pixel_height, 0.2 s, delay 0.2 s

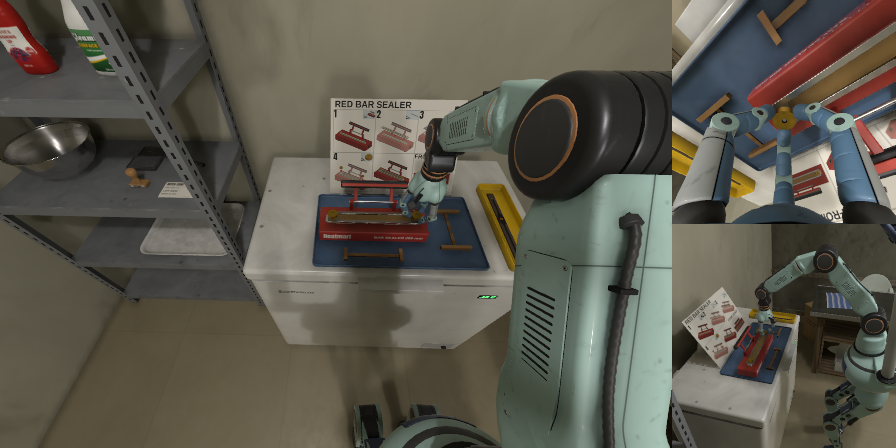R 231 570 482, 0 100 1, -38 -1 93, 24, tips 0 -20 148, 18 10 148, -17 9 147. Base. Head 0 52. Camera 665, 0 79 62, 100 0 0

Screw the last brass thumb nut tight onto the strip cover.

R416214093500576501482t500520490i476487486m522487486 B500500500
